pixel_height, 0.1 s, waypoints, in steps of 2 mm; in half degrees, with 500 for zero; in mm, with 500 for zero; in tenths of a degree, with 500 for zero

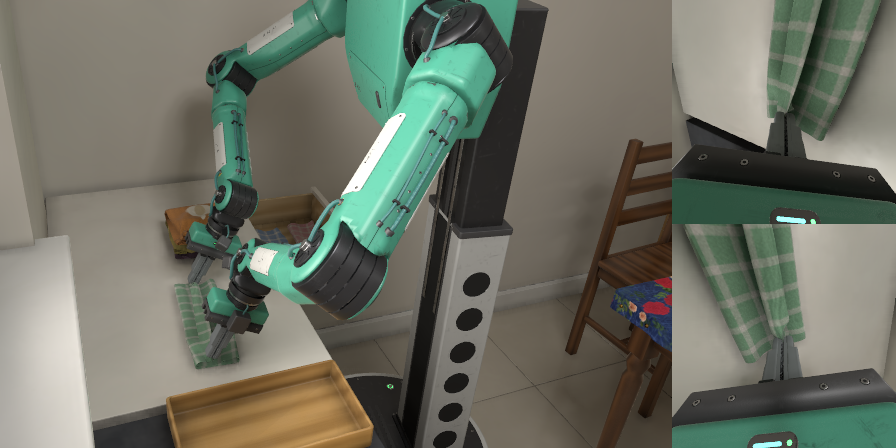R -260 822 1195, -44 89 -14, -84 -46 -28, 1. L -179 823 957, -43 89 -14, 85 45 28, 1. Base. Camera 1633, 3 49 87, 100 -7 0

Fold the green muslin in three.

R196279402500500501510 L216351402500500501510 B500500500
